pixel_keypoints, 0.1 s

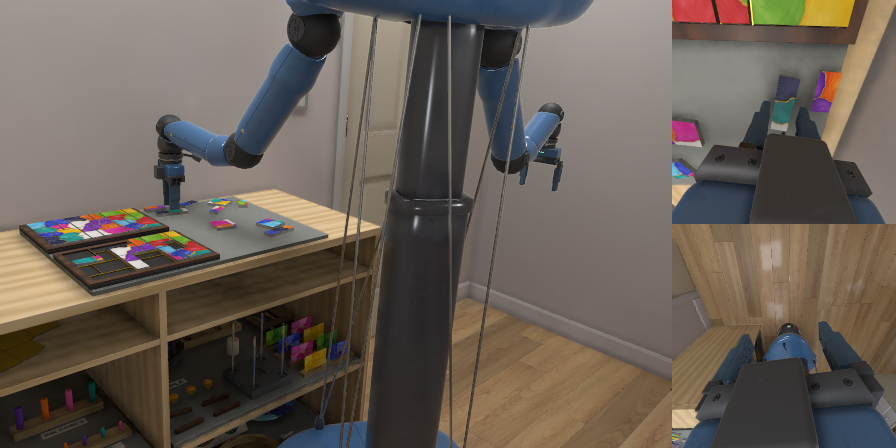R 656 -130 1865, -6 95 30, 80 23 -56, 94. L -486 -62 1702, -7 95 30, -57 -29 77, 39. Base. Camera 532, 6 -95 -30

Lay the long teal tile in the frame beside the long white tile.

R706384500 L335409500 B500500500
